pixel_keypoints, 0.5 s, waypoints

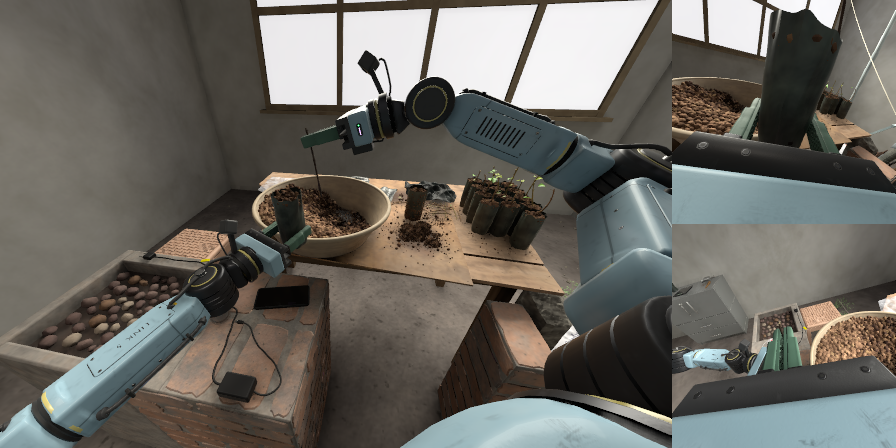R -50 -157 428, -92 15 35, 23 -53 82, 2. L -95 6 527, 58 -53 62, 81 32 -49, 59. Camera 498, 0 -84 -54

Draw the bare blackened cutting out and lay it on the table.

R565350600514408625516402629 L417549496470509502448495495
